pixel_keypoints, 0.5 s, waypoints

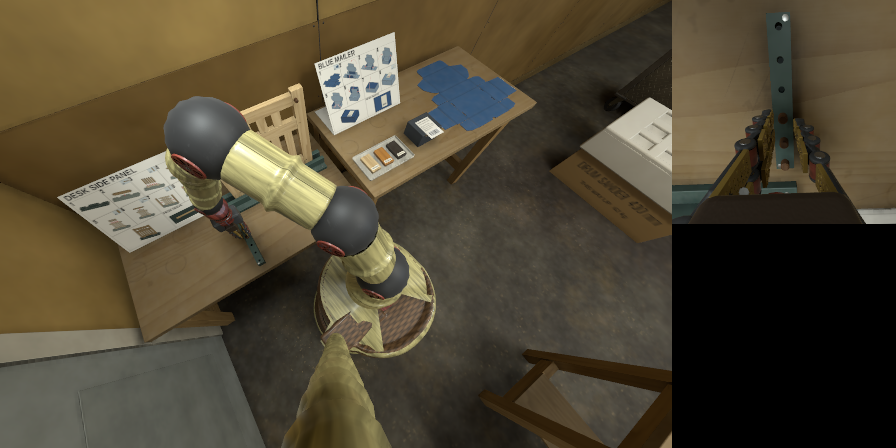R -388 39 930, -1 39 92, -84 50 -21, 24. Base. Camera 955, 1 -39 -92

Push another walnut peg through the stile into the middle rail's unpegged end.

R398500535 B500500500
